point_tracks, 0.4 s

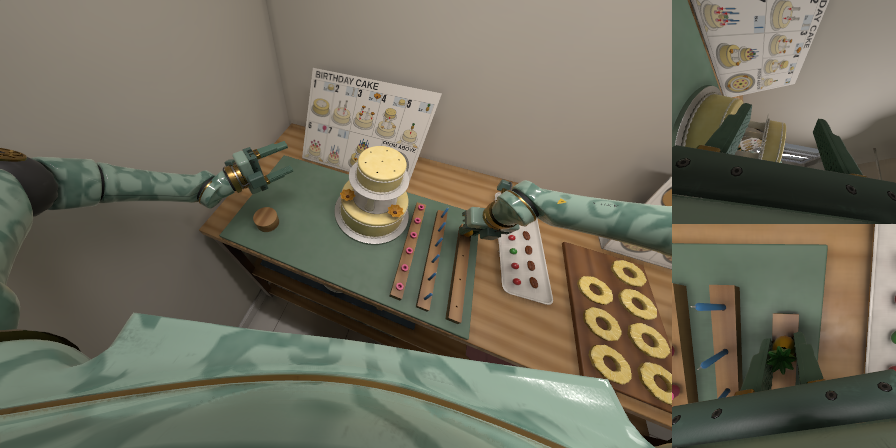R 389 21 654, 3 30 95, 99 12 -7, 24. L -138 -178 610, 85 -45 28, -1 -54 -84, 72. Base. Camera 614, 0 -54 -84
0: (494.7, 216.7, 0.540)
1: (460.4, 229.3, 0.656)
2: (475.9, 231.2, 0.653)
10: (241.8, 174.8, 0.577)
11: (280.7, 143.5, 0.571)
12: (287.4, 170.1, 0.649)
base: (0.000, 0.000, 0.000)

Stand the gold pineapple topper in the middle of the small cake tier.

0: (500.8, 208.0, 0.512)
1: (464.2, 222.7, 0.628)
2: (479.9, 224.6, 0.625)
10: (241.9, 174.8, 0.577)
11: (280.8, 143.5, 0.571)
12: (287.5, 170.2, 0.649)
